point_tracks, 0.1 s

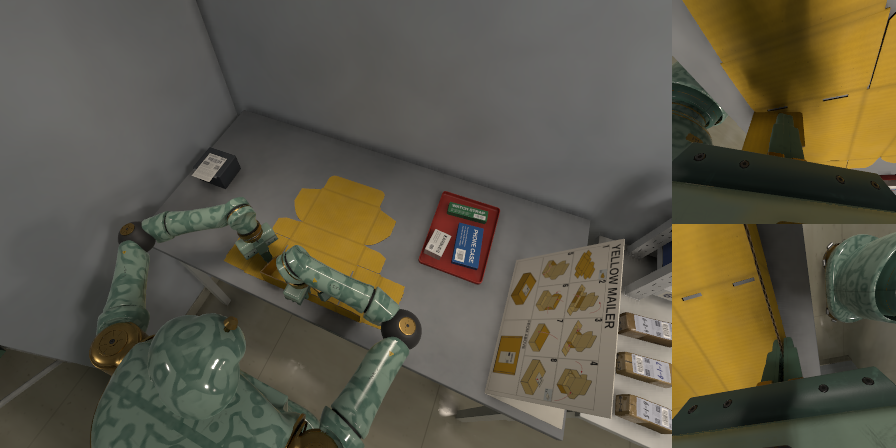R -88 202 1008, 5 51 86, -43 79 -44, 3. L -207 117 1088, 29 70 65, 80 -55 24, 0. Base. Camera 1029, -4 -51 -86
0: (299.4, 277.0, 0.905)
1: (306.7, 288.9, 1.013)
2: (303.1, 295.7, 1.003)
10: (252.2, 234.3, 1.010)
11: (271.9, 258.3, 1.090)
12: (266.6, 262.0, 1.086)
base: (0.000, 0.000, 0.000)

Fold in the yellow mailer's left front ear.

0: (300.0, 277.8, 0.915)
1: (306.8, 290.3, 1.022)
2: (303.6, 296.3, 1.013)
10: (260.3, 241.9, 0.997)
11: (280.1, 265.8, 1.076)
12: (274.4, 269.0, 1.073)
